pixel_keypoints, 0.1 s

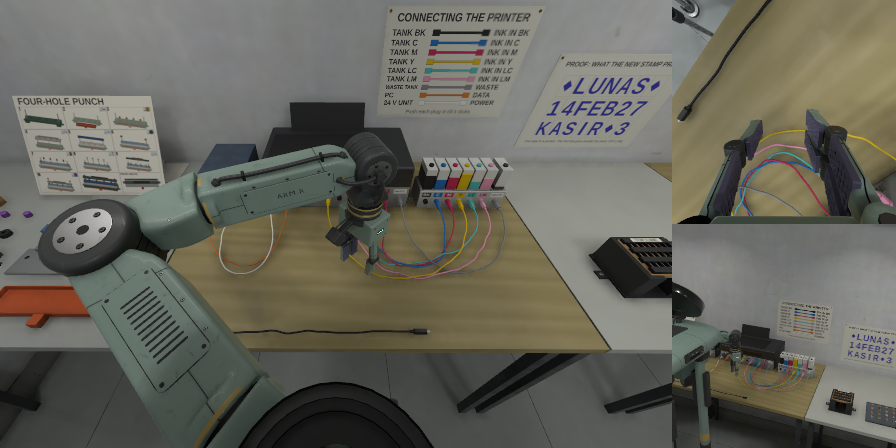R 51 76 594, 0 70 71, -68 -52 51, 50. Base. Head 0 45. Camera 571, 0 -71 -71

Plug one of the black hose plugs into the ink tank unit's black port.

R549518448551595445533557463 B500500500
